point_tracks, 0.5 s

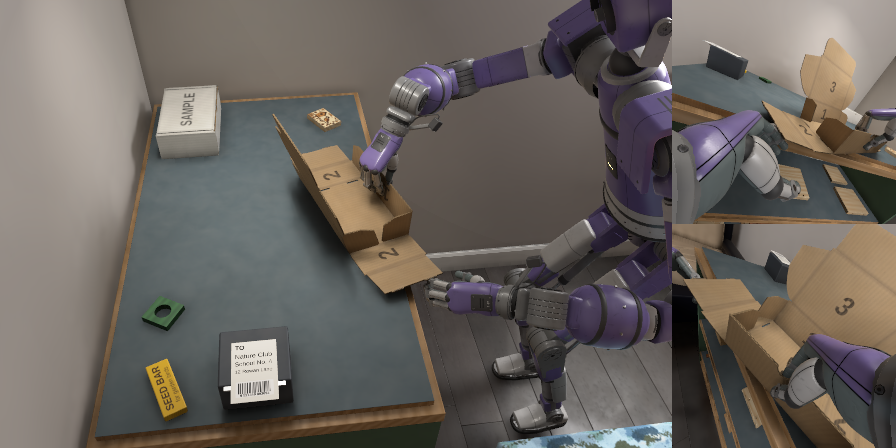R 105 -80 1359, 6 72 69, -74 50 -45, 0, tips 21 38 124, 20 50 125, 5 46 121, -11 42 119. L 228 112 1215, -29 -22 93, 95 -15 26, 50, tips 15 -14 124, 21 -79 126, 4 -79 125, -12 -80 122. Base. Camera 1796, 0 -72 -69
0: (379.7, 146.5, 1.276)
1: (383.3, 186.5, 1.363)
2: (377.2, 190.5, 1.354)
3: (0.021, 0.038, 0.124)
4: (0.020, 0.050, 0.125)
5: (0.005, 0.046, 0.121)
6: (-0.011, 0.042, 0.119)
10: (474.3, 296.6, 1.103)
11: (459.8, 274.2, 1.224)
12: (429.4, 280.0, 1.206)
13: (0.015, -0.014, 0.124)
14: (0.021, -0.079, 0.126)
15: (0.004, -0.079, 0.125)
16: (-0.012, -0.080, 0.122)
base: (0.000, 0.000, 0.000)

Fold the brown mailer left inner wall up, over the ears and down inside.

0: (379.0, 153.7, 1.289)
1: (383.3, 192.3, 1.377)
2: (377.3, 196.5, 1.368)
3: (0.022, 0.078, 0.100)
4: (0.019, 0.026, 0.112)
5: (0.005, 0.041, 0.119)
10: (477.0, 278.1, 1.079)
11: (457.3, 273.0, 1.203)
12: (428.4, 265.9, 1.179)
